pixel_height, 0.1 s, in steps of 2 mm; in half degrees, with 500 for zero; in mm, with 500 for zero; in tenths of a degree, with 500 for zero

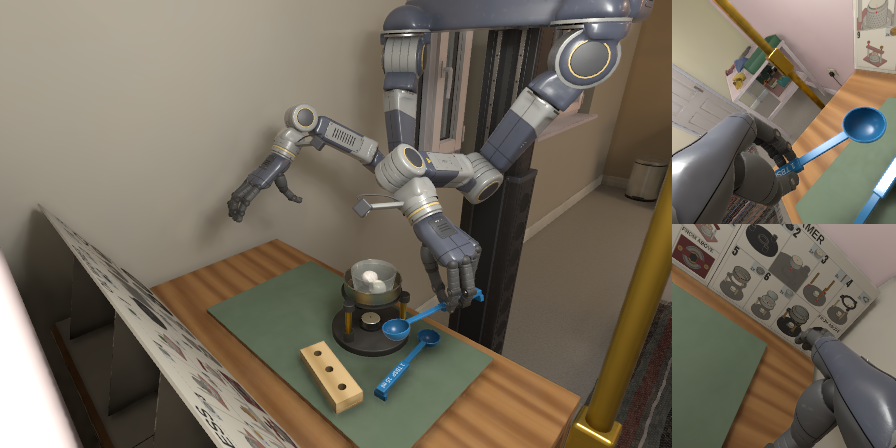R -163 357 864, 0 100 0, -77 0 -64, 96, tips 15 -37 106, 21 130 107, 4 130 108, -13 131 104, -31 124 85. L 178 381 539, 16 98 -11, -44 17 88, 11, tips 16 -33 124, 24 -59 126, 7 -59 125, -10 -43 56, -22 -42 51. Base. Camera 1364, -1 41 91, 100 2 0

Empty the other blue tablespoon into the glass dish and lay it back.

R269213504t500500500m500500500r500500500l500501498 L454308485507480512489t503478492i497513495m499509496r500501500l501500500 B500500500
